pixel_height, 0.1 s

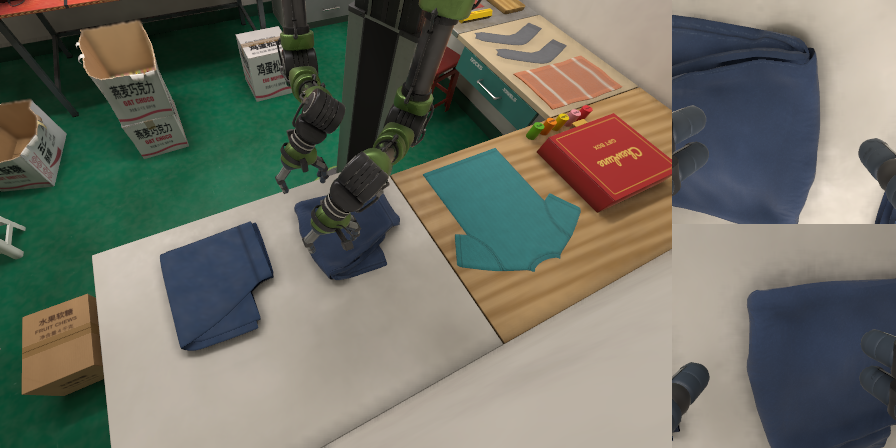R -55 703 534, 6 100 3, 91 -7 41, 89, tips 0 -53 145, 12 52 147, -12 52 146. L 25 703 355, 6 100 3, -91 7 -41, 89, tips 0 53 146, 12 -53 146, -12 -52 147. Base. Camera 865, 4 87 50, 100 -5 0

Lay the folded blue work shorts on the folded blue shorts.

R302193120501499497501t500500500i500500500m500500500 L329247119501498497499t500500500i500500500m500500500 B500500500
